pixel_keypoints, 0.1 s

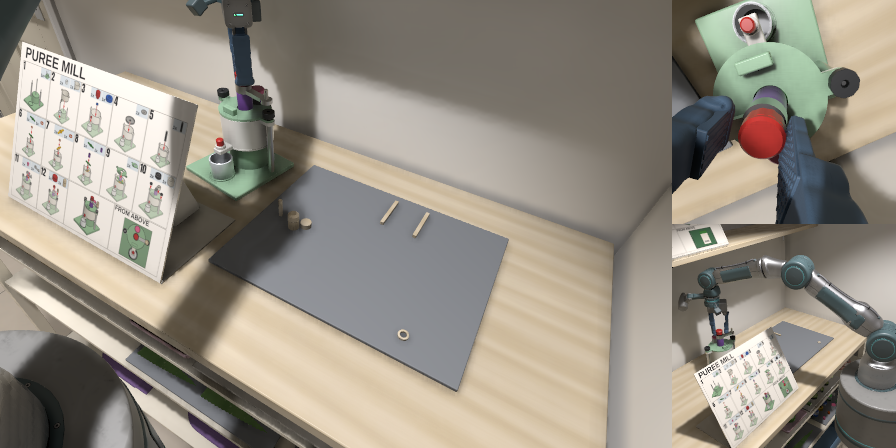R -191 -309 810, -5 73 68, -28 -66 70, 36. Base. Camera 546, 6 -73 -68

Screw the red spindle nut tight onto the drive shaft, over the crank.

R395175494409280500396265490 B500500500
